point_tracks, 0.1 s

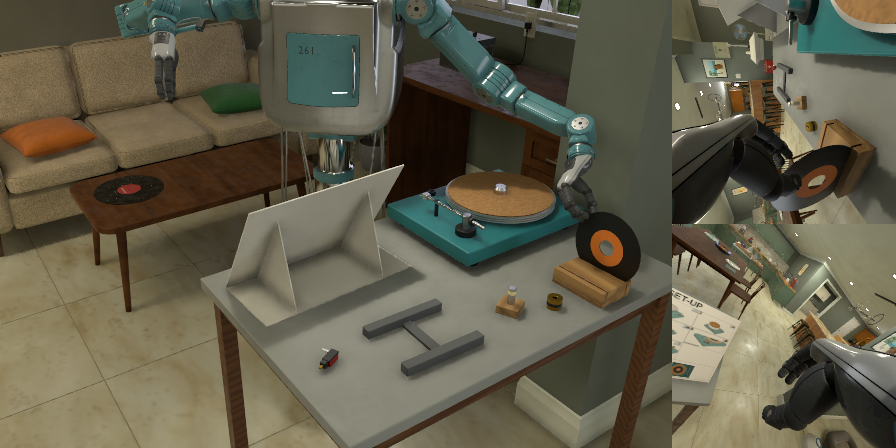R -389 -309 1589, 2 95 31, 4 31 -95, 44, tips 15 17 124, 21 77 125, 4 77 125. L 594 -25 1608, 39 89 -24, 84 -24 48, 24, tips 15 -27 124, 21 -67 126, 4 -67 125. Base. Camera 904, -1 -88 -47
0: (163.5, 37.7, 1.551)
1: (171.1, 89.1, 1.619)
2: (165.9, 92.6, 1.558)
3: (0.015, 0.017, 0.124)
4: (0.021, 0.077, 0.125)
5: (0.004, 0.077, 0.125)
10: (562.2, 168.3, 1.636)
11: (592.2, 210.2, 1.618)
12: (579.8, 214.6, 1.597)
13: (0.015, -0.027, 0.124)
14: (0.021, -0.067, 0.126)
15: (0.004, -0.067, 0.125)
base: (0.000, 0.000, 0.000)

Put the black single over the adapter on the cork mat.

0: (163.5, 37.7, 1.551)
1: (171.1, 89.1, 1.619)
2: (165.8, 92.5, 1.558)
10: (563.8, 171.5, 1.634)
11: (594.1, 213.4, 1.617)
12: (581.8, 217.9, 1.595)
